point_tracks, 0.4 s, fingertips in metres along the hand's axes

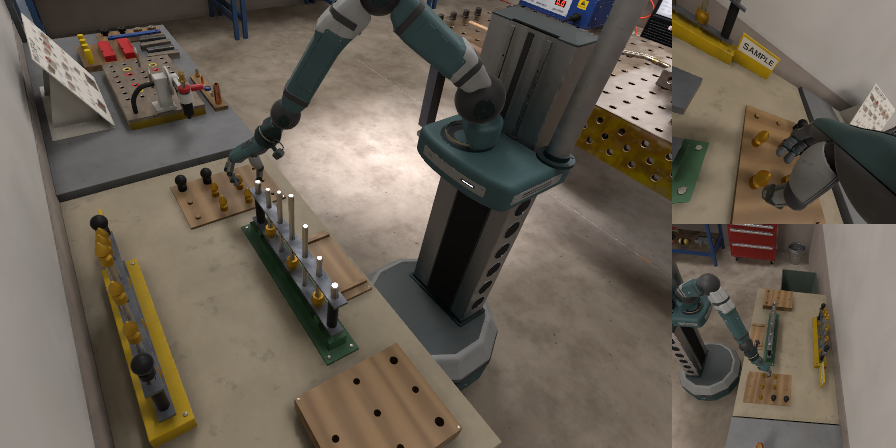R -249 -121 1201, -5 72 69, -100 -7 0, 42, tips 15 19 124, 24 76 125, 7 76 125. Base. Camera 837, 5 -72 -69
0: (241.4, 143.0, 1.119)
1: (256.9, 180.3, 1.201)
2: (234.7, 178.8, 1.201)
3 thumb: (0.015, 0.019, 0.124)
4 index: (0.024, 0.076, 0.125)
5 middle: (0.007, 0.076, 0.125)
base: (0.000, 0.000, 0.000)

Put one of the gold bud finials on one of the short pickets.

0: (242.8, 154.4, 1.143)
1: (255.6, 190.1, 1.226)
2: (238.4, 189.0, 1.226)
3 thumb: (0.015, 0.026, 0.124)
4 index: (0.024, 0.067, 0.125)
5 middle: (0.007, 0.069, 0.125)
